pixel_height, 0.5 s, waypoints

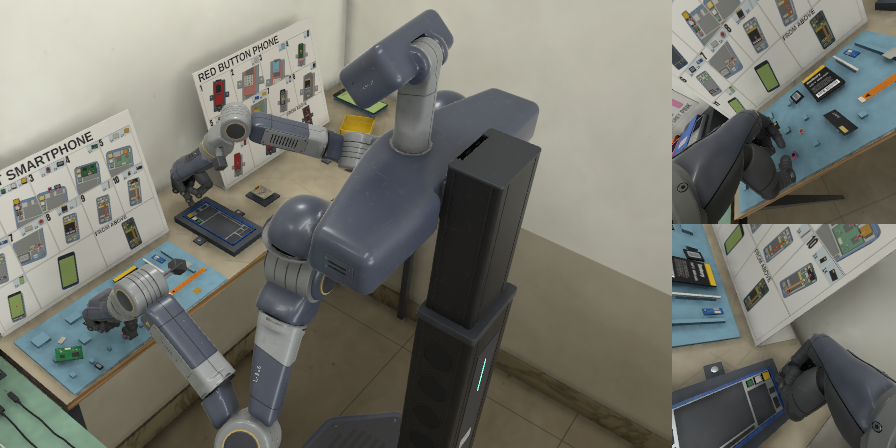R -301 1030 1295, 0 100 0, -100 0 -4, 0, tips 21 44 80, 18 46 124, 6 44 74, -10 40 66, -22 39 60. L -377 1047 910, -3 100 2, 79 4 -62, 4, tips 18 -33 106, 18 -60 108, 6 -43 74, -10 -40 66, -22 -39 60. Base. Camera 1078, 2 64 77, 100 -4 0

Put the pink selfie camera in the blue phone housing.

R190200048500500500500t500501500i500502500m500500500r500500500l500500500 L121329030500500500501t500500500i500501500m500500500r500500500l500500500 B500500500
